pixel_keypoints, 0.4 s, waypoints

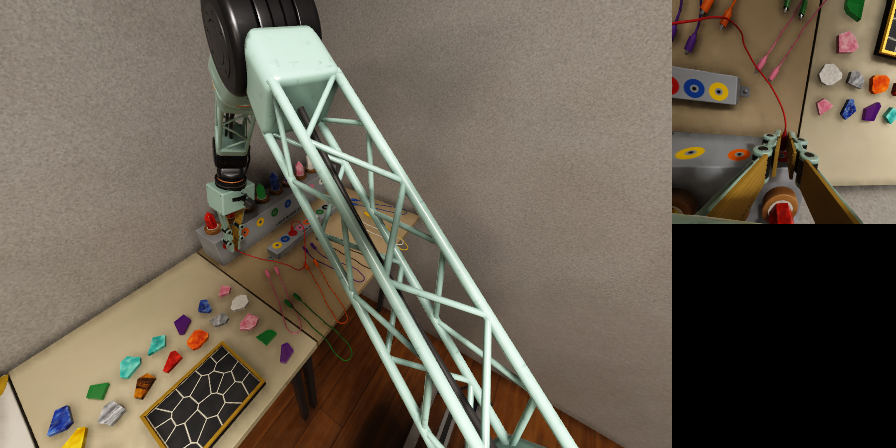R -362 70 961, -18 81 56, -58 37 -72, 11. Base. Head -2 40. Camera 775, 0 -77 -64

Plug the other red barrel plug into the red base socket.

R394484507398524503392528511 B500500500
